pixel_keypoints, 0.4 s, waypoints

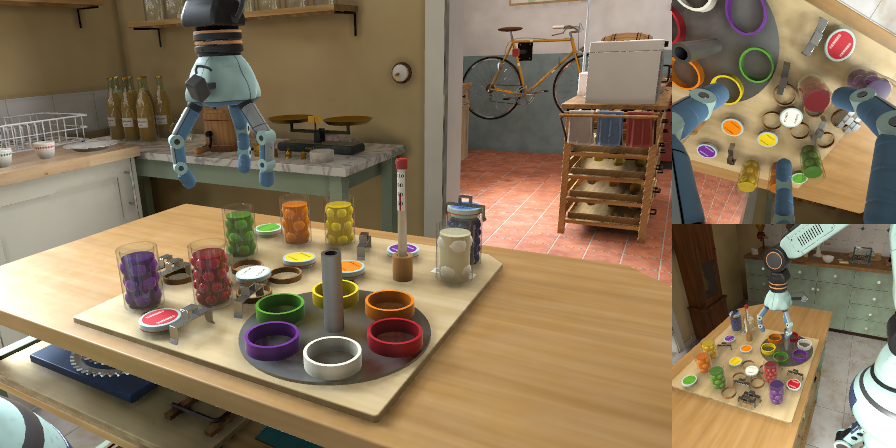R -139 -70 747, 5 95 30, -80 -14 59, 100, tips 0 -62 147, 48 28 147, -48 28 147. Base. Camera 366, -4 -95 -30

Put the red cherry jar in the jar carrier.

R363363579395496584351480569t500514500i493496500m507496500 B500500500
